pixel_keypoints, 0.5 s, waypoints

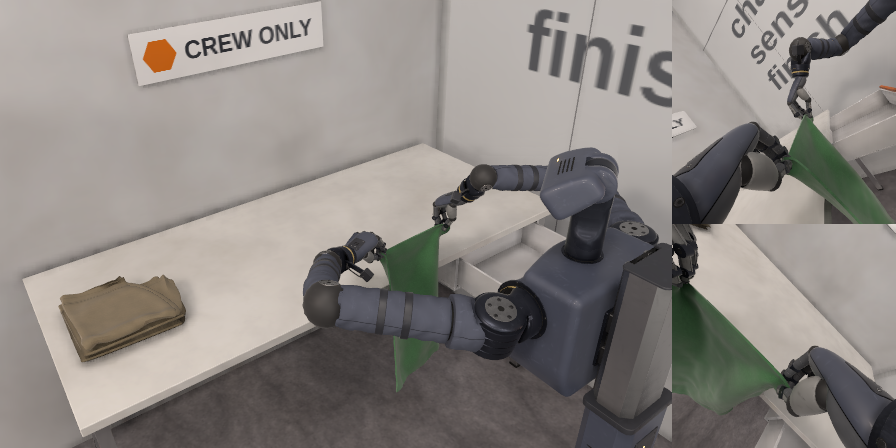R 323 12 1753, 4 86 51, -72 -33 61, 0, tips 16 48 121, 20 60 126, 3 58 125, -12 52 122, -28 54 109. L 122 90 1641, 44 38 81, -45 88 -17, 0, tips 17 -49 121, 20 -58 125, 3 -54 125, -13 -50 122, -28 -53 109. Base. Camera 1877, -4 -86 -51

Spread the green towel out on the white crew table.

R597460531599513529594510529t506531479i500474487m502488494r500500500l500500500 L516529532532557530535548530t504469480i500526488m502510494r500500500l500500500 B500500500
